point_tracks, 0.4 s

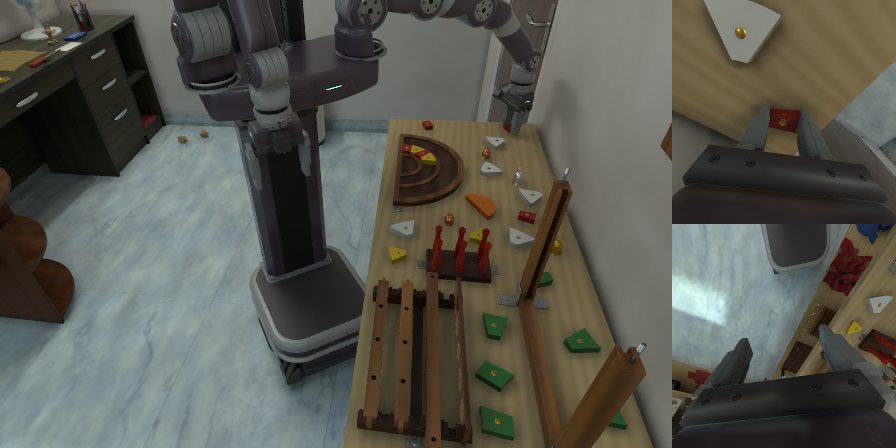R -112 -101 919, 4 76 65, 91 -30 29, 94. L 574 -320 1460, 4 76 65, -27 -61 74, 40. Base. Camera 745, -4 -76 -65
0: (273.4, 121.2, 0.841)
1: (254.4, 181.5, 0.902)
2: (306.6, 166.9, 0.935)
10: (518.2, 90.5, 1.382)
11: (504.9, 121.3, 1.482)
12: (515.1, 129.5, 1.438)
base: (0.000, 0.000, 0.000)

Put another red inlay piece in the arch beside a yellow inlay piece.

0: (273.3, 121.2, 0.841)
1: (254.4, 181.6, 0.902)
2: (306.6, 166.9, 0.935)
10: (517.7, 77.9, 1.345)
11: (504.1, 110.9, 1.442)
12: (514.5, 118.0, 1.403)
